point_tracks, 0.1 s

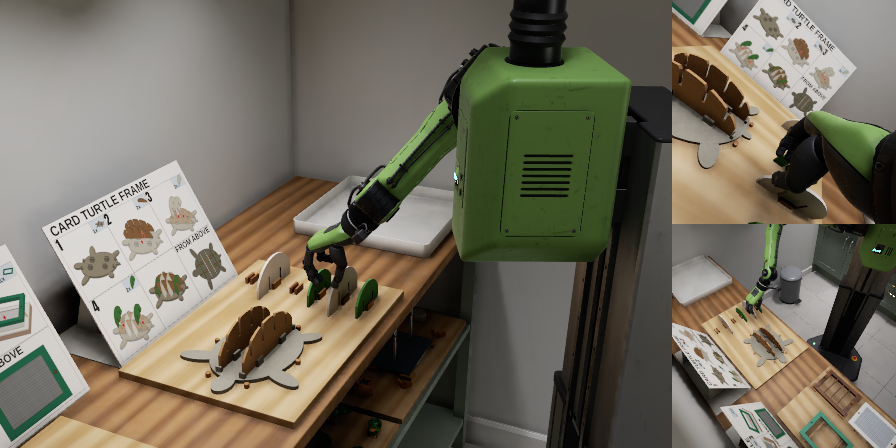R -20 114 1674, 1 88 48, -91 -19 37, 22, tips 15 28 124, 24 65 125, 6 66 125, -10 40 66. Base. Camera 872, 0 -92 -40
0: (324.2, 227.6, 1.616)
1: (334.6, 281.4, 1.666)
2: (315.8, 276.9, 1.681)
3: (0.015, 0.028, 0.124)
4: (0.024, 0.065, 0.125)
5: (0.006, 0.066, 0.125)
6: (-0.010, 0.040, 0.066)
base: (0.000, 0.000, 0.000)

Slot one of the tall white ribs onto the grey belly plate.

0: (328.1, 230.4, 1.629)
1: (338.9, 282.8, 1.682)
2: (320.2, 278.2, 1.697)
